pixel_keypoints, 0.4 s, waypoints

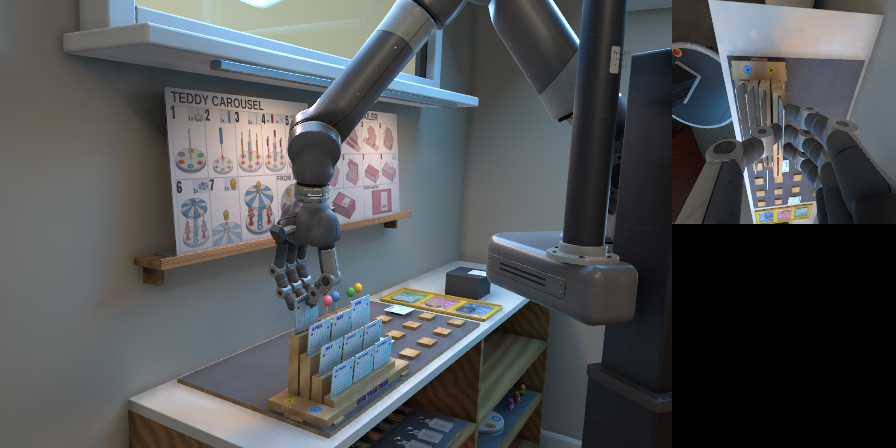R -54 126 1025, -7 95 30, -81 -22 54, 0, tips 0 -13 175, 30 7 178, 0 7 178, -30 8 178. Base. Camera 478, 3 -99 -14

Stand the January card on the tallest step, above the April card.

R472512498473609498464604498t500507497i500496498m500496498r500497499 B500500500
